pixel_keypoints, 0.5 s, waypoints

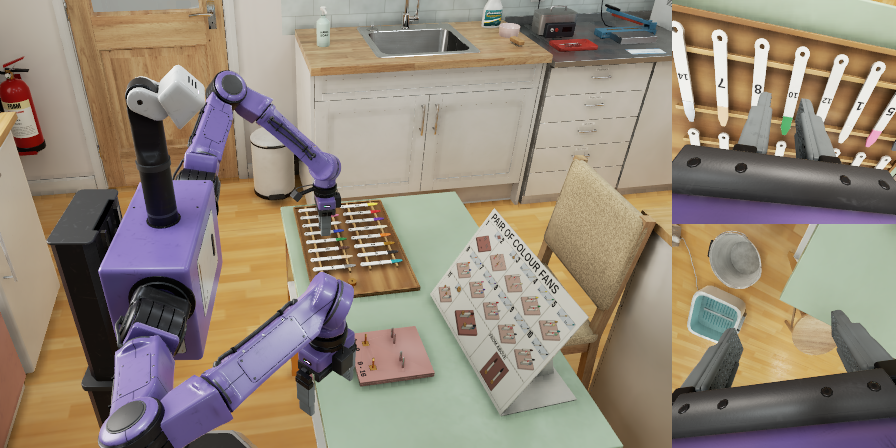R -16 295 1093, -1 83 56, 66 -42 62, 94. L -34 13 1826, -1 83 55, -17 -55 82, 28. Base. Camera 1910, 1 -83 -56

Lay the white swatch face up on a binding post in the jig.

R490672500 L481439550479482548482494549 B500500501
